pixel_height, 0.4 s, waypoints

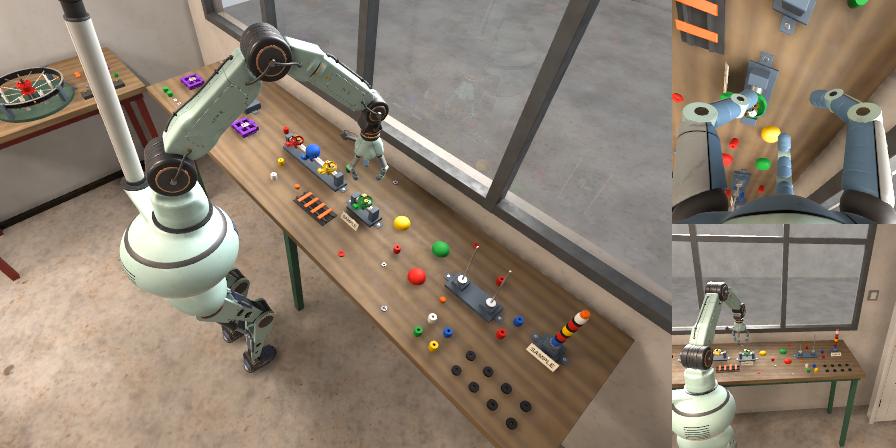R 107 884 972, 0 100 1, 86 0 51, 67, tips 0 -42 147, 36 21 146, -36 21 147. Base. Camera 1021, 0 76 64, 100 0 0

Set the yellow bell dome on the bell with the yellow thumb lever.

R393194114499426499501t500500500i500500500m500500500 B500500500
